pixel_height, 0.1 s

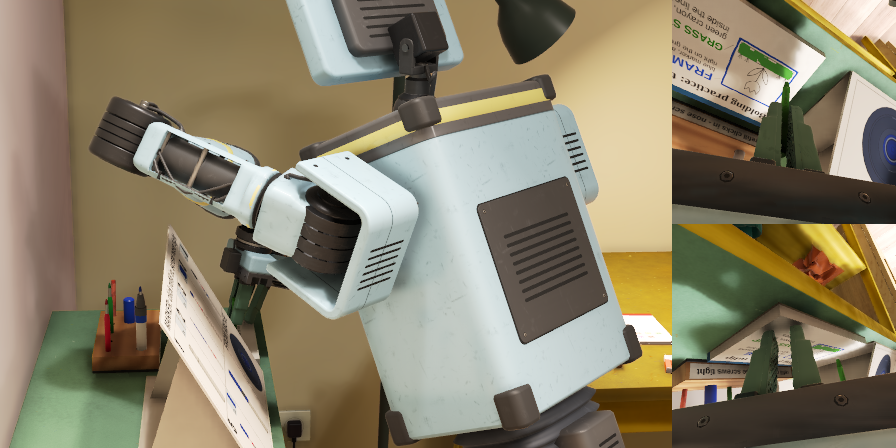R -148 735 1860, -31 76 -58, 88 1 -47, 13. L -152 679 1717, -23 97 -12, 45 0 -89, 7. Base. Camera 762, 1 29 96, 100 -3 0

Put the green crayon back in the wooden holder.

R245320017501500498501 L237314080500500500494 B500500500
